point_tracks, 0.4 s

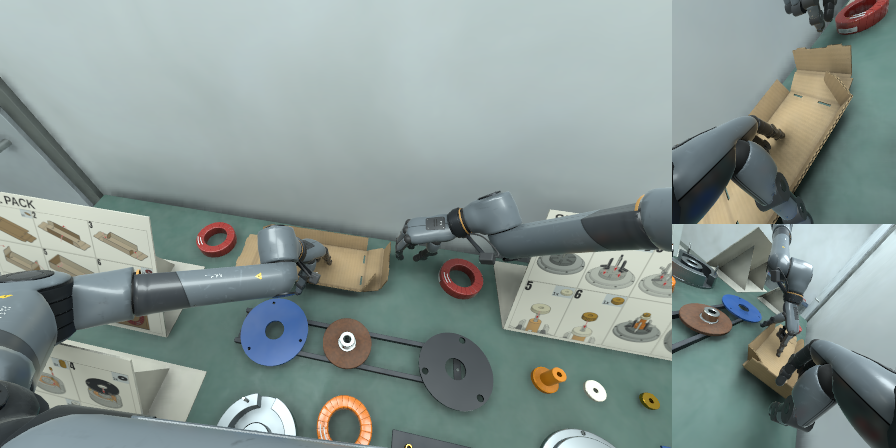R 175 75 732, -19 58 79, -97 -25 -5, 13, tips 17 24 123, 25 63 124, 6 44 74, -13 40 66. L -60 130 781, -8 72 69, -53 56 -64, 72, tips 17 13 122, 29 -108 123, 6 -44 75, -13 -40 67. Base. Head 6 52. Camera 717, 0 -62 -79
0: (428.4, 225.5, 0.637)
1: (413.5, 255.4, 0.733)
2: (400.5, 252.1, 0.731)
3: (0.017, 0.024, 0.123)
4: (0.025, 0.063, 0.124)
5: (0.006, 0.044, 0.074)
6: (-0.013, 0.040, 0.066)
10: (313.2, 241.9, 0.698)
11: (301.0, 285.3, 0.751)
12: (321.6, 261.8, 0.810)
13: (0.017, 0.013, 0.122)
14: (0.029, -0.108, 0.123)
15: (0.006, -0.044, 0.075)
16: (-0.013, -0.040, 0.067)
base: (0.000, 0.000, 0.000)
head: (0.103, 0.908)

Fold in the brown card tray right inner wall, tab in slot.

0: (426.2, 231.7, 0.659)
1: (410.9, 259.8, 0.755)
2: (398.9, 256.7, 0.753)
3: (0.016, 0.027, 0.123)
4: (0.025, 0.066, 0.125)
5: (0.006, 0.044, 0.075)
10: (314.2, 243.1, 0.708)
11: (300.6, 286.8, 0.757)
12: (321.1, 264.0, 0.820)
13: (0.018, 0.013, 0.121)
14: (0.030, -0.114, 0.119)
15: (0.006, -0.043, 0.075)
base: (0.000, 0.000, 0.001)
head: (0.101, 0.906)
